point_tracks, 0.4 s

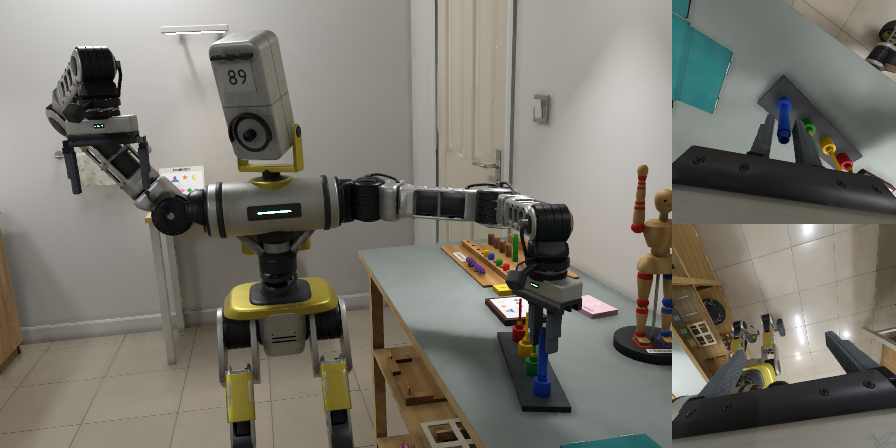R -405 -71 1023, 5 97 24, -99 8 -11, 110. L 354 200 966, 5 97 24, -41 -20 89, 26. Base. Camera 559, -5 -97 -24
0: (100.6, 116.4, 0.994)
1: (147.6, 181.2, 1.031)
2: (73.1, 186.4, 1.016)
10: (545.5, 273.9, 0.937)
11: (532.9, 335.4, 0.987)
12: (552.7, 345.9, 0.946)
base: (0.000, 0.000, 0.000)

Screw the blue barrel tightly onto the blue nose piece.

0: (100.6, 116.4, 0.994)
1: (147.6, 181.3, 1.031)
2: (73.1, 186.4, 1.016)
10: (545.4, 273.8, 0.937)
11: (529.2, 337.1, 0.981)
12: (556.0, 344.0, 0.952)
